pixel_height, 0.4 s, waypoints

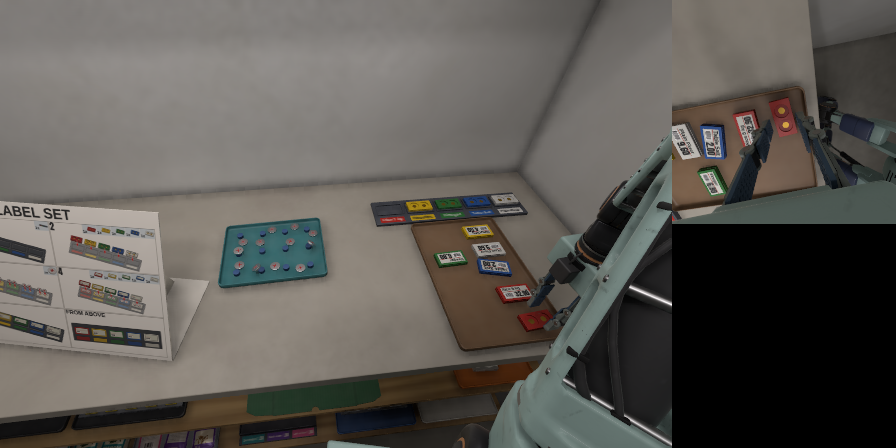R 432 587 339, 1 100 0, 20 0 -98, 43. Base. Camera 638, 0 70 71, 100 0 0

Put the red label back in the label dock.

R540314032500499501500 B500500500
